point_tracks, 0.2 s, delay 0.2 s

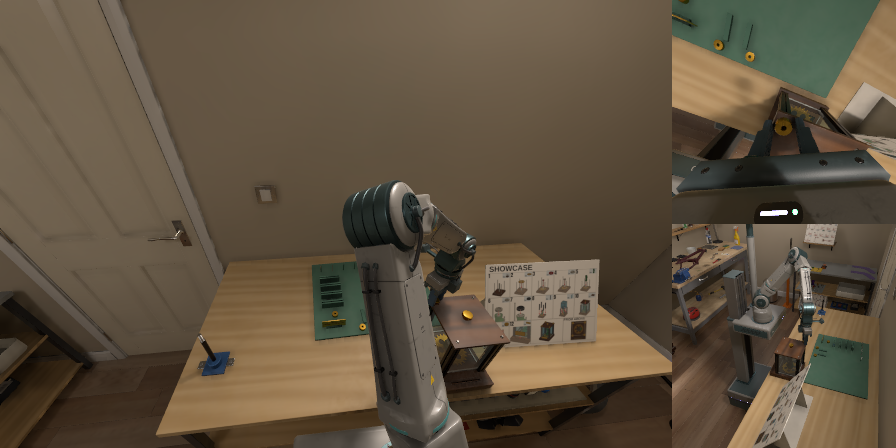R 314 236 706, 0 83 55, 83 -31 46, 31. Base. Camera 810, 0 -83 -55
0: (445.0, 270.6, 0.639)
1: (429.5, 301.7, 0.694)
2: (439.7, 294.1, 0.718)
base: (0.000, 0.000, 0.000)

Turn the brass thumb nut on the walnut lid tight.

0: (445.1, 270.6, 0.639)
1: (437.8, 304.8, 0.684)
2: (431.8, 291.2, 0.727)
